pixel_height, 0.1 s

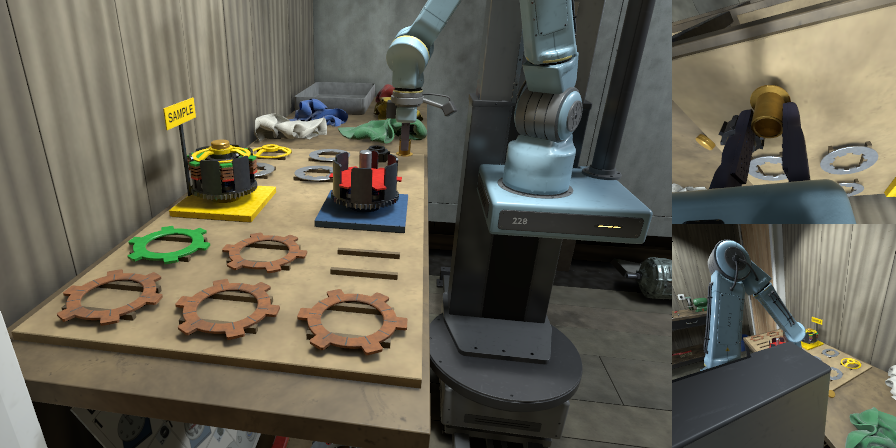R 153 271 1045, 0 100 0, -16 0 -99, 25. Base. Camera 343, 0 41 91, 100 0 0

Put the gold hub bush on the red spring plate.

R400139092500500500495
